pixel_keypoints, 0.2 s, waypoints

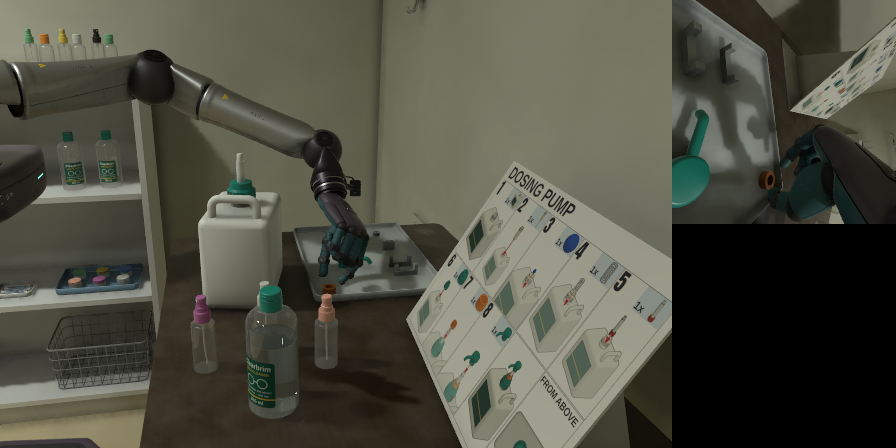R -4 86 1042, -34 94 -6, 75 24 -62, 16, tips 15 25 124, 15 68 125, 6 43 74, -10 40 66, -22 39 60. Base. Camera 475, 1 -94 -34

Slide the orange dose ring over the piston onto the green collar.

R519481501487571503505582499t500500500i500500500m500500499r500500500l500500500 B500500500
